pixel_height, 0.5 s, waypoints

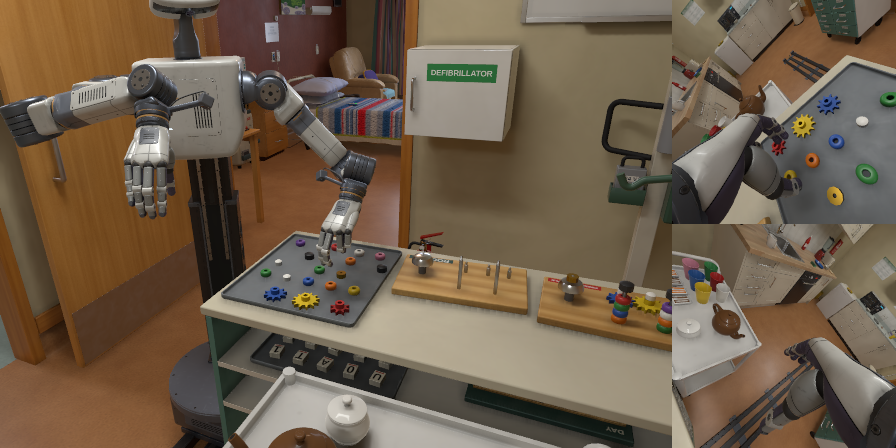R -332 310 874, 0 100 0, 12 0 -99, 96, tips 15 -12 123, 21 106 124, 4 106 125, -13 107 122, -28 104 102. L -13 537 1084, 1 100 0, 50 0 87, 62, tips 15 -8 124, 24 -86 125, 7 -85 125, -10 -40 66, -22 -39 60. Base. Camera 640, -1 39 92, 100 2 0

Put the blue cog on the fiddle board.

R164199329 L275271072500540501501t500501500i500500500m500500500r500500500l500500500 B500500500
